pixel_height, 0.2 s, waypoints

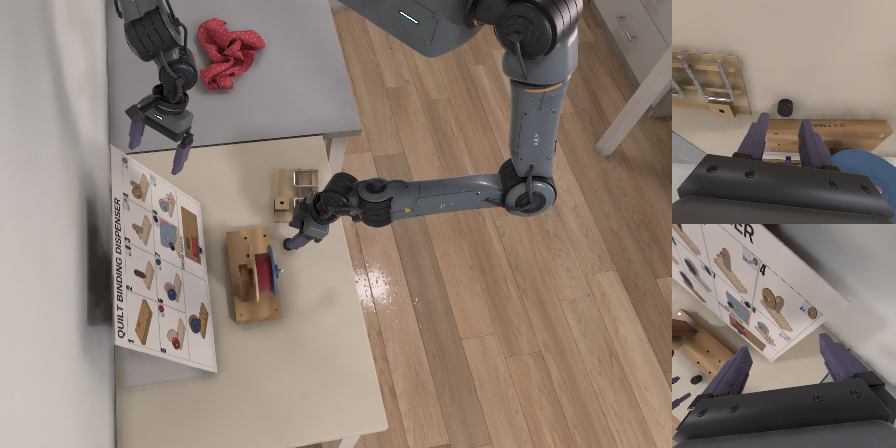R -277 1067 755, -28 91 -31, -87 -11 48, 94. L 17 1238 676, -42 91 3, -7 0 -100, 43. Base. Camera 1299, 8 87 49, 100 -9 0

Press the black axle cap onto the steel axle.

R156154232500500499500 L288239030 B500500500
